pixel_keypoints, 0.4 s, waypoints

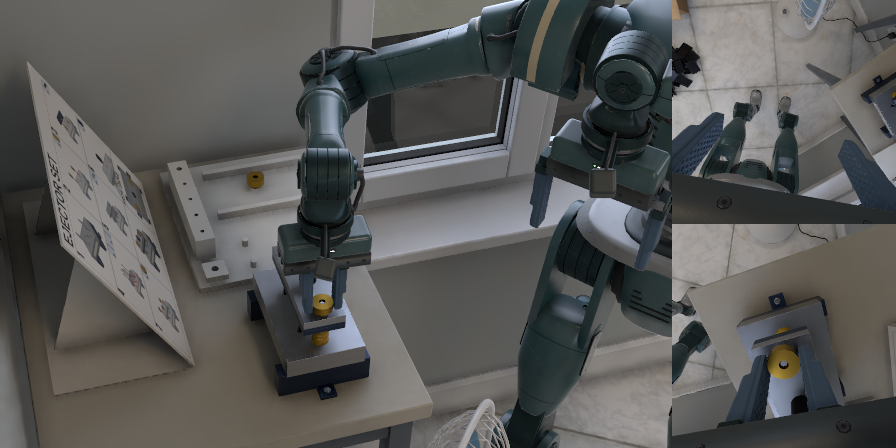R -18 99 1464, -4 76 65, -97 13 -20, 28. L 274 12 1207, -4 76 65, -85 -37 38, 110. Base. Camera 1171, 4 -76 -65

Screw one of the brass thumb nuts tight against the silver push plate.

R488508499508606501461617497 L773381500
